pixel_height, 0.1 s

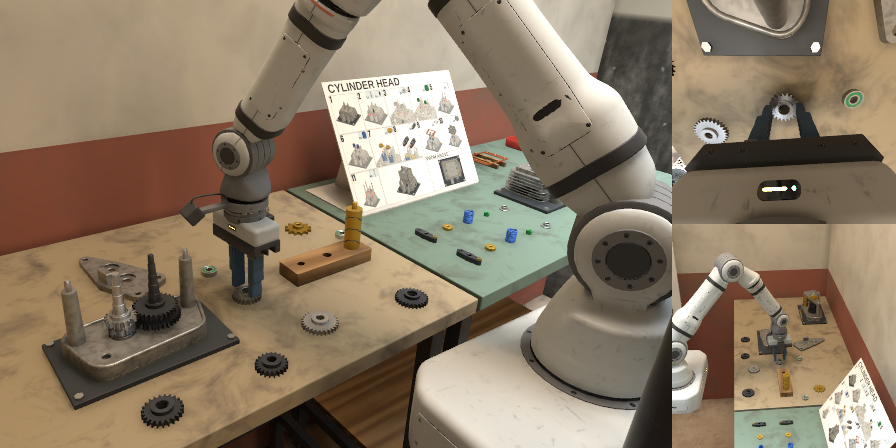R -117 470 766, 1 100 0, -70 0 71, 34. Base. Camera 496, 2 42 91, 100 -6 0

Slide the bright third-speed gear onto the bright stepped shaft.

R246286019500500500500
